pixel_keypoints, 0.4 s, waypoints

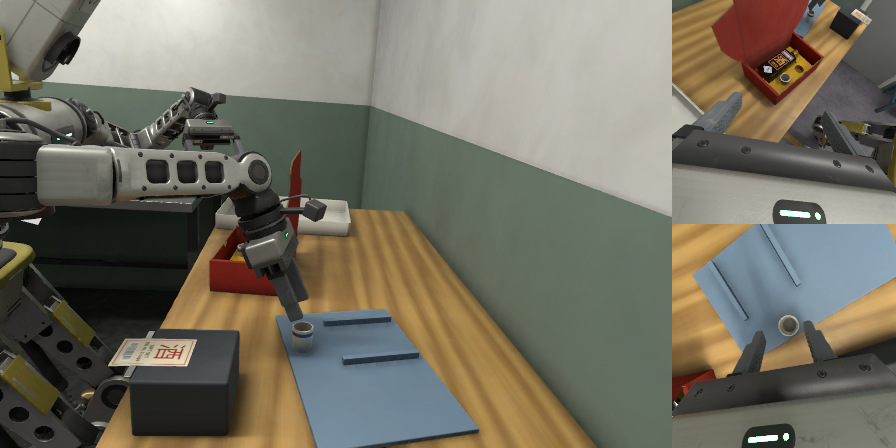R -59 120 727, 34 91 25, -7 29 -96, 54. L -284 -153 1158, 39 81 -44, -83 10 -55, 110. Base. Camera 411, 7 -95 -29

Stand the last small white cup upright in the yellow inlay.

R434514491468605491461637490 L370352500 B500500500
